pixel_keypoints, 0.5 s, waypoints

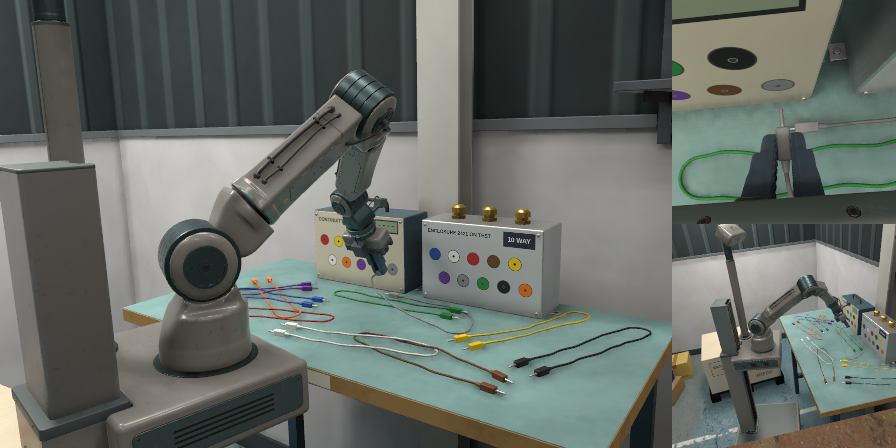R 109 111 1446, 35 76 54, 78 9 -62, 11. Base. Camera 450, -4 -98 -18

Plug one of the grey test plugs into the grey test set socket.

R531511508542563505548566510 B500500500
